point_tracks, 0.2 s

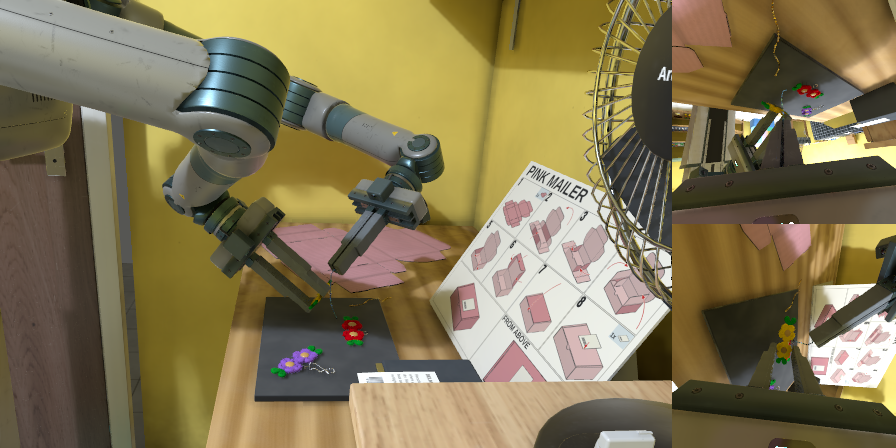R -35 114 857, 75 66 0, 61 -70 -36, 28. L 5 65 872, -59 71 -39, 72 24 -65, 2. Base. Camera 416, 5 -95 -30
0: (256.2, 245.2, 0.856)
1: (304.2, 304.4, 0.865)
2: (322.3, 284.7, 0.848)
10: (379.3, 211.0, 0.919)
11: (343.2, 265.0, 0.864)
12: (333.3, 261.1, 0.879)
base: (0.000, 0.000, 0.000)

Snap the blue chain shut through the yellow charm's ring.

0: (256.7, 238.7, 0.853)
1: (294.3, 304.4, 0.869)
2: (315.8, 288.6, 0.852)
10: (371.8, 215.0, 0.929)
11: (335.2, 268.3, 0.876)
12: (326.5, 264.8, 0.889)
